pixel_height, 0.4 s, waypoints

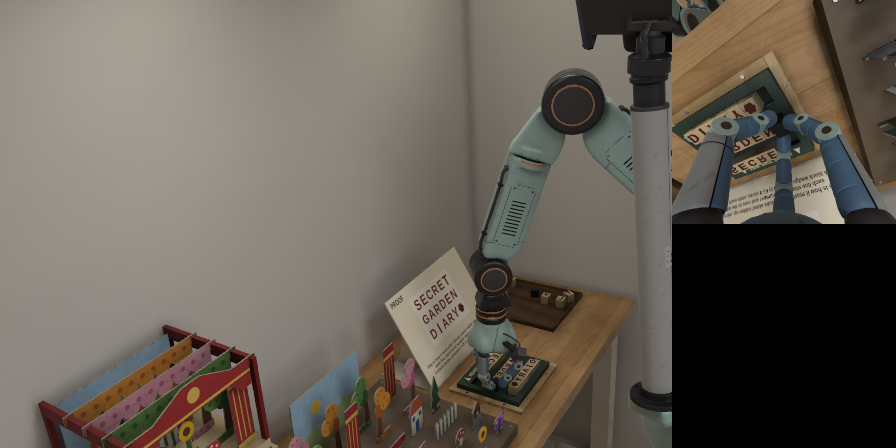R 225 904 1247, 0 100 0, -99 0 10, 14, tips 0 -18 146, 6 3 146, -17 10 146. Base. Camera 943, -4 39 92, 99 10 0

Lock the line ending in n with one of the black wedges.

R492383032500500500499i500501500
